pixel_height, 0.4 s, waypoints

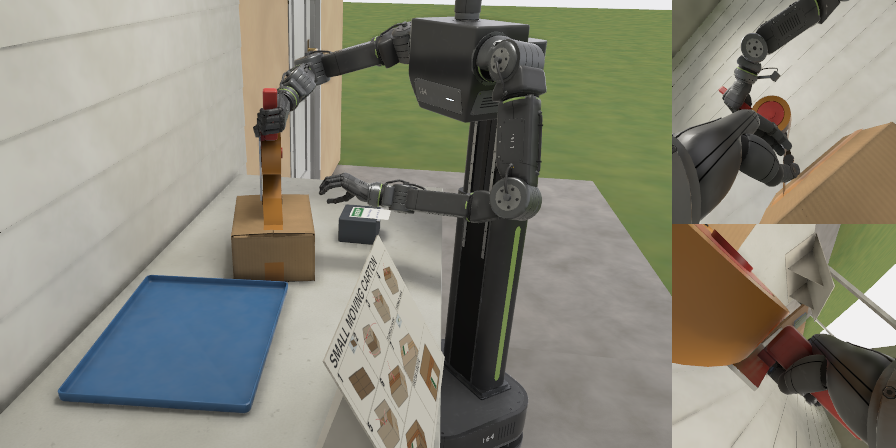R -196 357 1399, -87 15 -48, 50 36 -79, 0, tips 30 50 88, 16 27 65, 4 25 65, -7 22 63, -18 25 64. L -15 554 1477, -83 53 17, 52 85 -10, 20, tips 13 -23 104, 17 -55 105, 3 -55 105, -11 -56 102, -23 -58 92. Base. Camera 746, 1 40 92, 100 -1 0

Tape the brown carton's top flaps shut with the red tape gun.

R250127389501500499500t499512493i502511479m500511482r499512475l499508474 L326194192500500500501t500500500i500500500m500500500r500500500l500500500 B500500500
